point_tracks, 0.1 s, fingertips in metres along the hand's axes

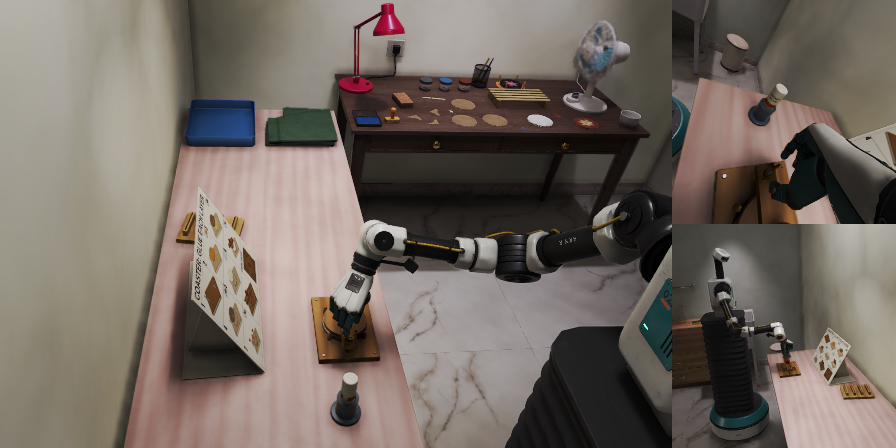R 37 240 1301, -9 80 60, -48 49 -73, 21, tips 15 22 125, 15 72 125, 7 44 74, -10 40 66, -21 39 60. Base. Camera 1079, 8 -79 -61
0: (356.6, 288.0, 1.229)
1: (354.9, 319.6, 1.316)
2: (346.8, 330.6, 1.286)
3 thumb: (0.015, 0.022, 0.125)
4 index: (0.015, 0.072, 0.125)
5 middle: (0.007, 0.044, 0.074)
6 ring: (-0.010, 0.040, 0.066)
7 little: (-0.021, 0.039, 0.060)
base: (0.000, 0.000, 0.000)

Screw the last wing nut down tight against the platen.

0: (356.0, 288.4, 1.227)
1: (353.1, 319.5, 1.315)
2: (348.2, 331.7, 1.283)
3 thumb: (0.015, 0.021, 0.124)
5 middle: (0.007, 0.043, 0.073)
